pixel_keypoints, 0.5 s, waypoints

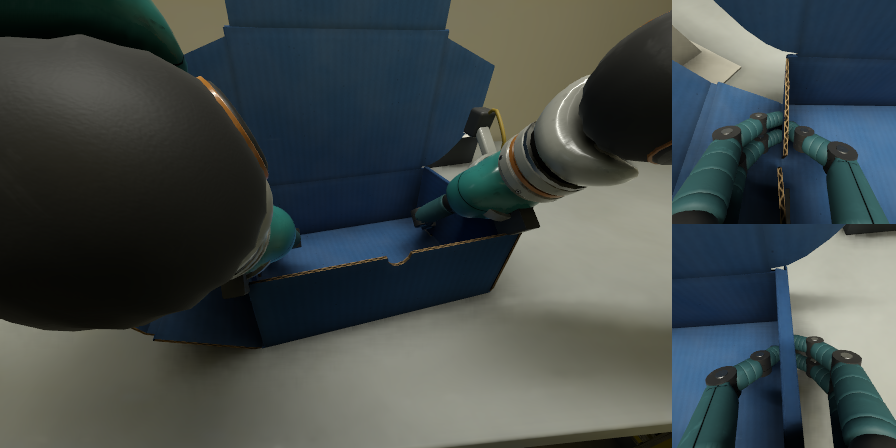R 138 -3 351, -14 28 95, 97 -14 19, 6, tips 0 -10 143, 12 13 147, -12 13 146. L -93 27 301, -16 15 98, 98 -13 18, 0, tips 0 7 144, 12 -7 145, -12 -7 147. Base. Head -7 35. Camera 1044, 0 -82 -57

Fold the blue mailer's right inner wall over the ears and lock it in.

R656472555588514541601511538t500501500i500494498m500495499 L398535540429542524411545524t500479488i500516493m500521489 B500500500
